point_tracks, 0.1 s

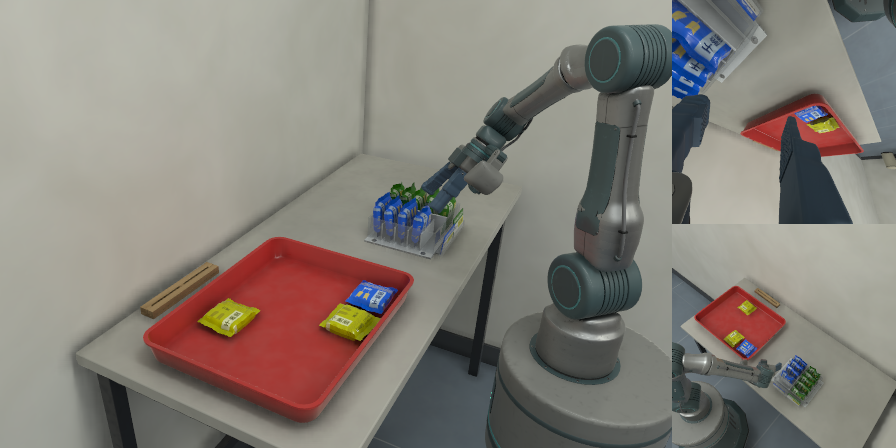R 235 -45 1364, -60 77 22, 15 37 -92, 82. Base. Camera 770, 2 -89 -46
0: (468.3, 163.4, 1.338)
1: (428.8, 196.7, 1.411)
2: (442.1, 211.7, 1.317)
base: (0.000, 0.000, 0.000)

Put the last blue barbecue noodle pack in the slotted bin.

0: (447.4, 163.4, 1.297)
1: (415.8, 205.0, 1.369)
2: (437.0, 220.0, 1.279)
